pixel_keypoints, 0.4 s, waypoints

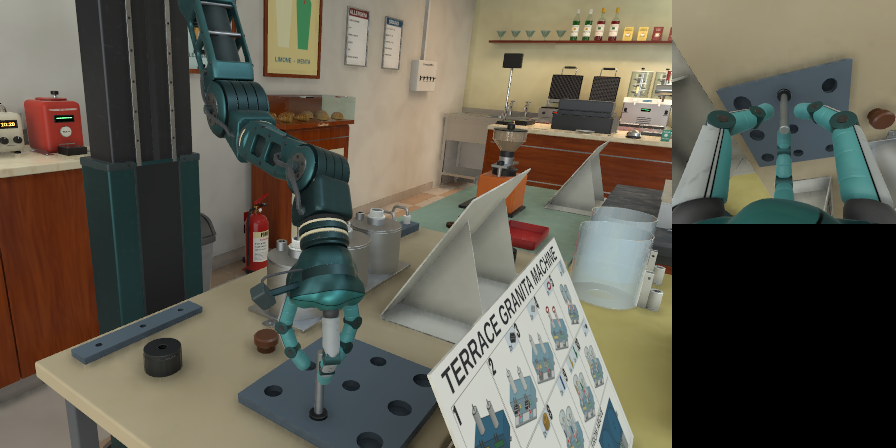R -19 178 616, -5 95 30, -21 -30 93, 29, tips 0 -23 152, 20 11 153, -20 11 152. Base. Camera 1246, 5 -95 -29

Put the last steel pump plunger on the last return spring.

R487585504487731500480695506t500499500i500500500m499500500 B500500500
